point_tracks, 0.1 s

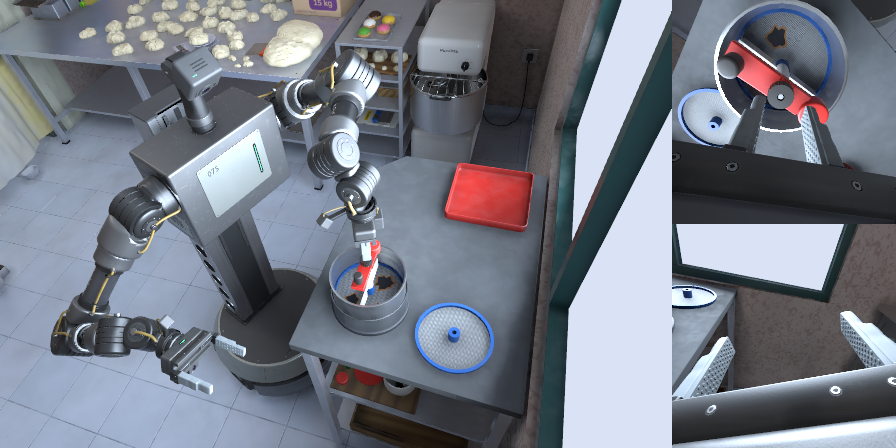R -237 305 957, 92 27 -29, -38 38 -84, 110. L 69 57 1071, 12 66 74, -8 -74 67, 38. Camera 1066, -11 -66 -74
0: (176.9, 347.2, 0.991)
1: (240.2, 348.3, 1.012)
2: (204.2, 388.3, 0.902)
10: (360.5, 212.6, 0.982)
11: (362.8, 237.6, 1.090)
12: (365.7, 256.6, 1.051)

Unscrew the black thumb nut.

0: (176.9, 347.1, 0.991)
1: (240.2, 348.3, 1.012)
2: (204.1, 388.2, 0.902)
10: (360.8, 218.9, 0.993)
11: (363.0, 243.1, 1.101)
12: (365.9, 262.1, 1.062)
